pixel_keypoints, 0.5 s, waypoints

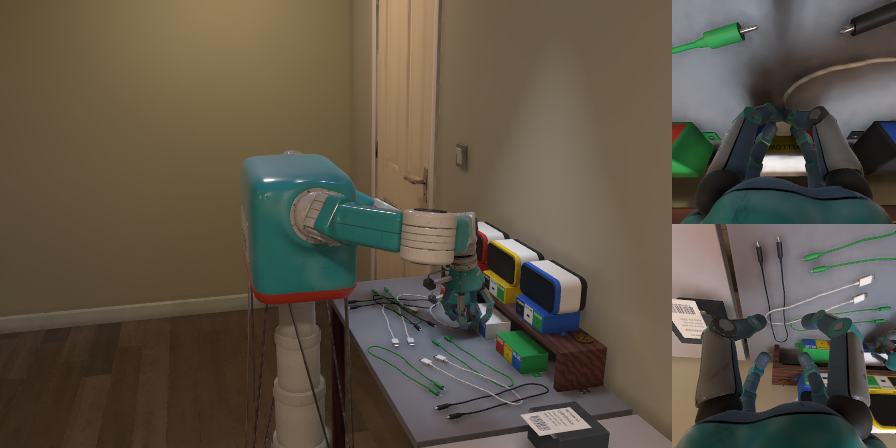R 300 210 1454, 15 94 31, 44 -35 83, 54, tips 0 -34 123, 34 0 123, 0 34 123, -34 0 123. L 378 290 1873, 19 93 32, -84 -1 55, 11, tips 0 5 120, 7 0 121, 0 -19 123, -18 0 123. Base. Camera 816, -1 -96 -27

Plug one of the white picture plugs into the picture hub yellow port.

R627565500627648502636627498t500500500i500500500m500500500r500500500 L625589501627644499633645502t500473475i464500460m500542461r543500461 B500500500
